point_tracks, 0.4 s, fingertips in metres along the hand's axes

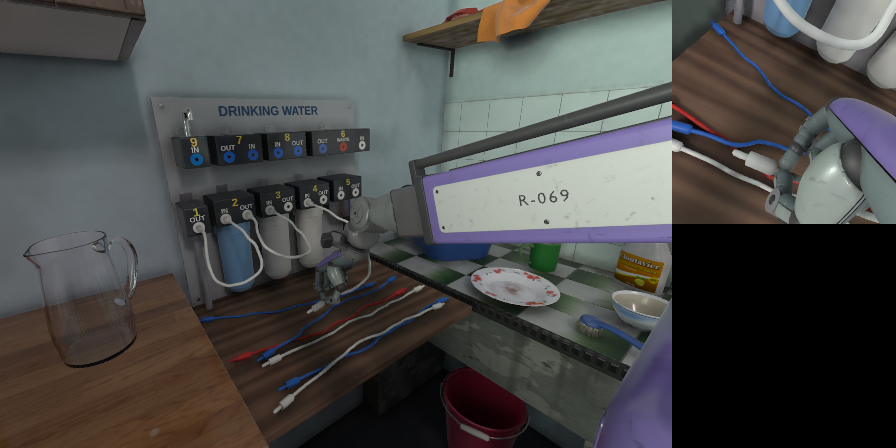R -21 176 682, -9 100 1, -53 -6 85, 0, tips 18 38 104, 20 53 103, 7 33 70, -8 29 64, -17 31 56. Base. Camera 462, -3 -95 -31
0: (330.2, 248.9, 0.681)
1: (327.8, 304.9, 0.673)
2: (323.2, 302.4, 0.690)
3 thumb: (0.018, 0.038, 0.104)
4 index: (0.020, 0.053, 0.103)
5 middle: (0.007, 0.033, 0.070)
6 ring: (-0.008, 0.029, 0.064)
7 little: (-0.017, 0.031, 0.056)
base: (0.000, 0.000, 0.000)

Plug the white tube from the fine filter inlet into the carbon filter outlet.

0: (336.0, 213.5, 0.722)
1: (329.3, 265.7, 0.708)
2: (328.1, 264.7, 0.728)
3 thumb: (0.021, 0.060, 0.088)
4 index: (0.025, 0.035, 0.086)
5 middle: (0.007, 0.032, 0.070)
6 ring: (-0.008, 0.028, 0.063)
7 little: (-0.017, 0.031, 0.058)
